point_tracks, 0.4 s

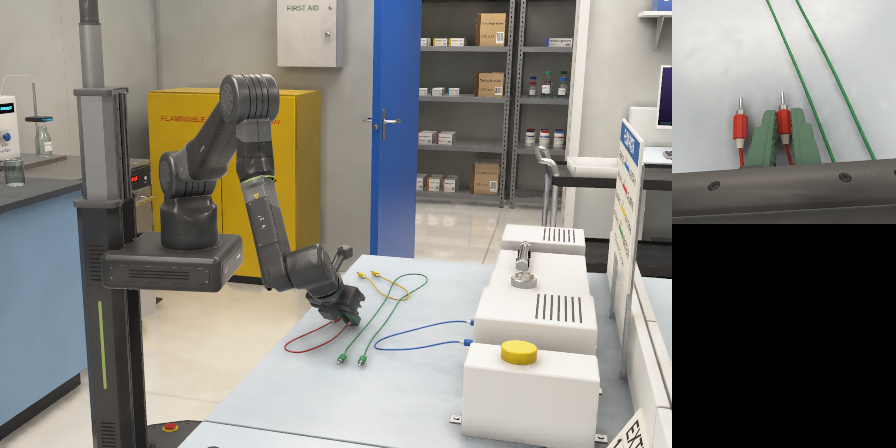R 34 206 1692, 37 55 75, 85 13 -52, 12. Base. Camera 598, 1 -97 -22
0: (329.7, 290.7, 1.602)
1: (344.1, 316.3, 1.700)
2: (356.8, 319.1, 1.684)
base: (0.000, 0.000, 0.000)

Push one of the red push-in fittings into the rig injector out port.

0: (339.6, 265.4, 1.603)
1: (361.3, 293.8, 1.691)
2: (368.3, 296.0, 1.678)
